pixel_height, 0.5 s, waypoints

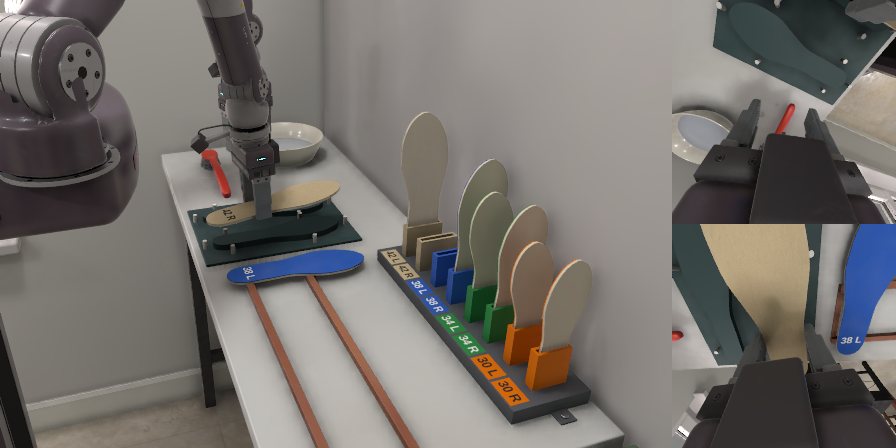R -142 519 1087, 4 100 3, 44 1 -90, 56. L -176 463 1262, 0 100 0, -82 0 -58, 65. Base. Camera 598, 0 46 89, 100 0 0

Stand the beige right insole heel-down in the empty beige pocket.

R267162172511460485496 L252139155487476507469 B500500500
